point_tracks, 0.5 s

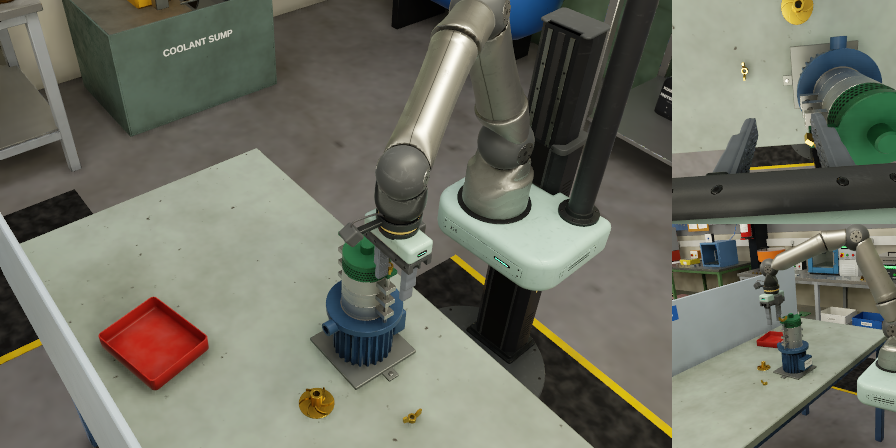R 94 94 1165, 0 75 66, -59 -54 60, 51. Base. Camera 1117, 1 -75 -66
0: (397.2, 225.5, 1.085)
1: (406.8, 293.3, 1.144)
2: (378.9, 267.9, 1.186)
base: (0.000, 0.000, 0.000)

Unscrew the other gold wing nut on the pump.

0: (416.4, 215.2, 1.102)
1: (424.9, 282.6, 1.160)
2: (396.9, 258.3, 1.202)
